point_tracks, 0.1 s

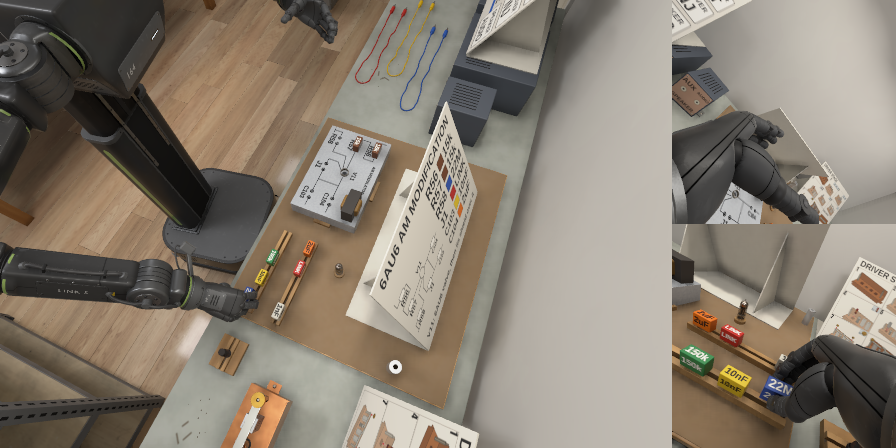R -189 155 764, 27 18 95, 90 29 -31, 11, tips 12 25 104, 20 48 105, 5 49 105, -8 34 52, -17 33 48. L -56 -413 732, -6 85 -52, -98 -14 -11, 81, tips 13 10 103, 18 -89 104, 3 -89 105, -11 -90 102, -24 -88 86. Base. Camera 820, -2 -41 -91
0: (214.6, 295.6, 0.651)
1: (241.4, 292.2, 0.769)
2: (253.4, 297.5, 0.759)
3: (0.012, 0.025, 0.104)
4: (0.020, 0.048, 0.105)
5: (0.005, 0.049, 0.105)
6: (-0.008, 0.034, 0.052)
7: (-0.017, 0.033, 0.048)
10: (313.5, -6.7, 0.794)
11: (283.6, 18.2, 0.726)
12: (331.9, 28.2, 0.737)
13: (0.013, 0.010, 0.103)
14: (0.018, -0.089, 0.104)
15: (0.003, -0.089, 0.105)
16: (-0.011, -0.090, 0.102)
17: (-0.024, -0.088, 0.086)
base: (0.000, 0.000, 0.000)

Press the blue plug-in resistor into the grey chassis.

0: (218.2, 274.6, 0.633)
1: (247.3, 275.4, 0.749)
2: (255.1, 278.6, 0.743)
3: (0.014, 0.037, 0.101)
4: (0.018, 0.041, 0.103)
5: (0.004, 0.043, 0.102)
6: (-0.008, 0.034, 0.050)
7: (-0.017, 0.033, 0.046)
10: (313.4, -6.7, 0.794)
11: (283.5, 18.1, 0.726)
12: (331.8, 28.1, 0.737)
